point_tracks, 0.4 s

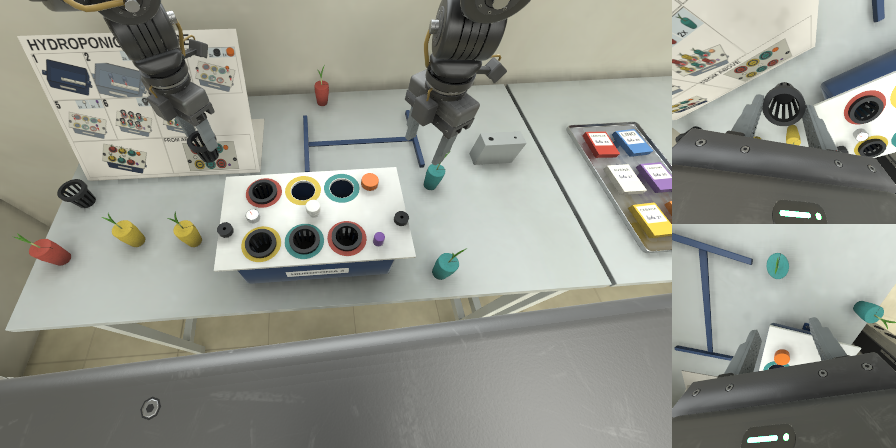R 168 -150 565, 0 49 87, 55 73 -41, 66. L -272 -174 598, -1 49 87, 81 51 -28, 53. Base. Camera 1444, 0 -49 -87
0: (444.0, 87.8, 0.461)
1: (409.1, 130.3, 0.583)
2: (439.4, 158.5, 0.548)
10: (170.6, 82.1, 0.493)
11: (211.8, 144.0, 0.588)
12: (186.7, 128.2, 0.609)
base: (0.000, 0.000, 0.000)

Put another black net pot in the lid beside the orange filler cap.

0: (479.2, 87.2, 0.465)
1: (437.0, 129.3, 0.587)
2: (468.8, 157.4, 0.552)
10: (219.6, 79.0, 0.460)
11: (252.9, 145.4, 0.554)
12: (228.4, 128.9, 0.575)
